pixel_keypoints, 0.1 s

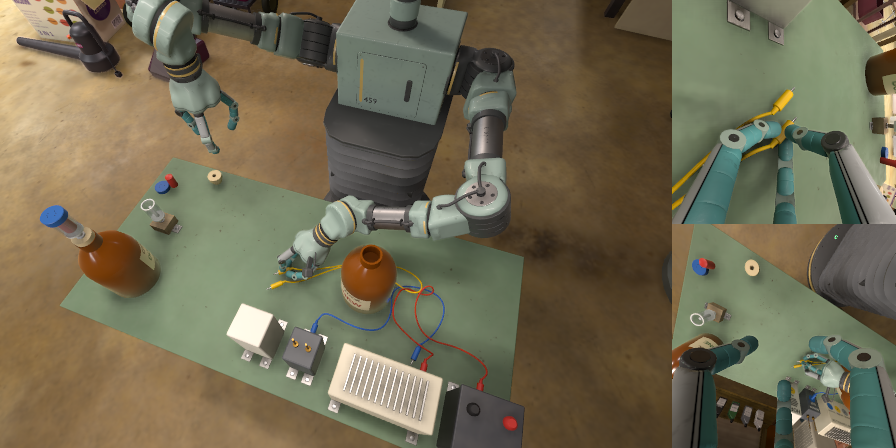R -264 -196 749, 3 51 86, 94 28 -20, 66, tips 0 -41 147, 35 20 146, -35 21 147. L -126 114 894, -63 55 55, -72 -14 -68, 8, tips 0 10 146, 13 -5 146, -12 -5 147. Base. Camera 850, -3 -50 -86

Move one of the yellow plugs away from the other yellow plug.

R357293500363357499395370501t500500500i500500500m500500500 L474515498444555499450555493t500499500i495501498m505501498
